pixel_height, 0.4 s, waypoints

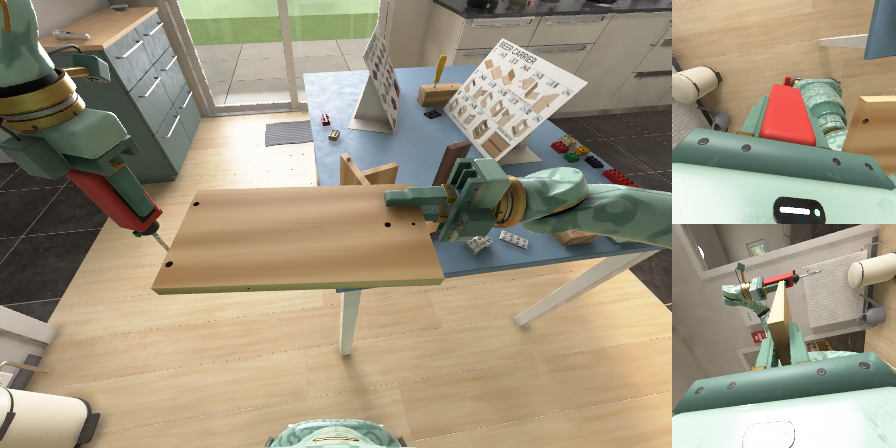R 75 239 232, -100 1 -4, 1 100 0, 15. L -283 241 241, -2 100 1, 97 2 -23, 42. Base. Head 0 50. Camera 548, 0 77 64, 100 0 0

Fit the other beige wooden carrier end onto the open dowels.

R392204310500500501485 L124200308500500500490 B502458557
